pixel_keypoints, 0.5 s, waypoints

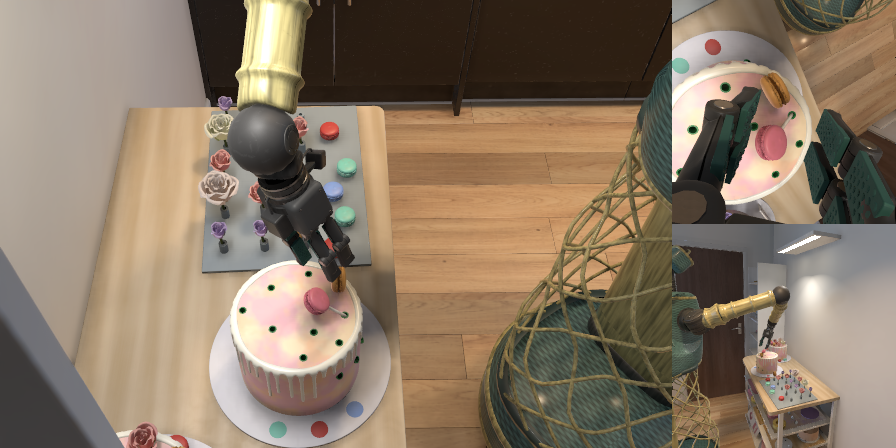R -19 43 1099, 30 64 71, 70 35 -62, 50. Camera 1169, 0 -60 -80

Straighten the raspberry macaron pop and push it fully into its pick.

R419491493462535492472585485
